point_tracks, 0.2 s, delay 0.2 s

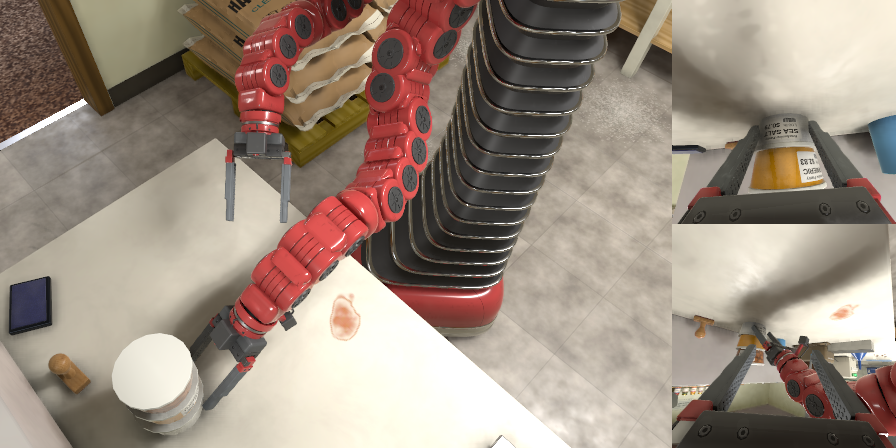R -135 -15 982, -3 100 -3, 100 3 -2, 80. L -219 254 927, -60 73 32, 57 67 -47, 70. Camera 936, 1 -57 -82
0: (258.6, 143.8, 0.985)
1: (226.7, 213.1, 0.982)
2: (285.1, 215.0, 0.981)
10: (239.5, 330.7, 0.889)
11: (211.5, 404.0, 0.906)
12: (185.6, 359.2, 0.947)

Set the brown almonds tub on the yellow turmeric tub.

0: (258.6, 143.9, 0.985)
1: (226.7, 213.1, 0.983)
2: (285.1, 215.1, 0.981)
10: (251.1, 319.7, 0.886)
11: (224.3, 396.3, 0.899)
12: (194.9, 346.9, 0.946)
